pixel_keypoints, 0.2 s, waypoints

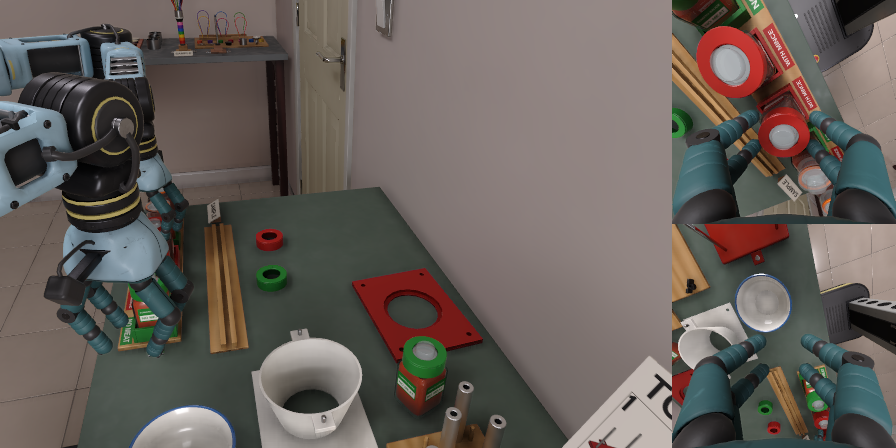R -203 107 499, -2 86 51, -100 -5 4, 35, tips 19 -26 131, 19 25 131, -19 25 131, -19 -25 131. L -318 3 857, -2 86 51, -95 -17 26, 51, tips 18 34 131, 19 -34 131, -19 -34 131, -19 34 131. Base. Camera 538, 2 -86 -51

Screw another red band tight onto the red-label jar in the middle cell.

R275506500329659500272654500t500500500i500500500m500500500r500500500 L305405500295506475340496524t500501500i500499500m500499500r500501500
